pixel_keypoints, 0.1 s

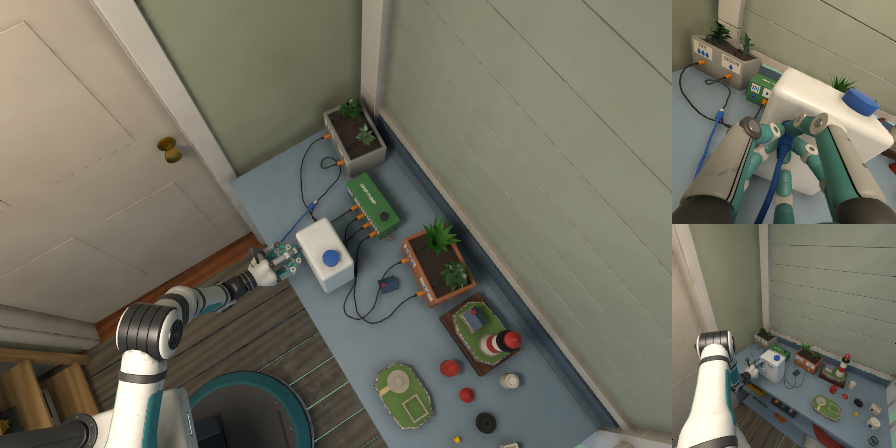R -123 83 1358, 80 -49 35, 43 87 23, 10, tips 0 -12 145, 16 -5 143, 6 13 146, -7 9 143, -9 -5 144. Base. Camera 1474, -4 -32 -95

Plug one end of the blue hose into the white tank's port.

R423571501454531501460548503t500522485i474511480m483470473r514479481l526508478 B500500500
